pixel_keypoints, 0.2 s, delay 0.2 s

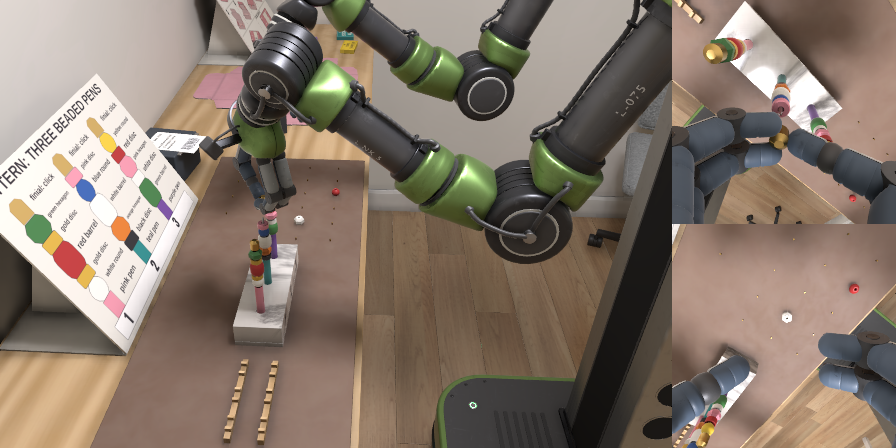R -91 -174 1064, 0 82 57, 80 -34 49, 45, tips 0 -31 129, 12 30 131, -12 30 131. L -104 -30 877, 0 82 57, -60 -46 66, 3, tips 0 11 129, 12 -10 130, -12 -8 131. Base. Camera 666, 0 -82 -57

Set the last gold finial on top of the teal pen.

R443249500430358499463341501t500500500i500500500m500500500 L421380515423487512430495516t500498499i500502499m500502499 B500500500
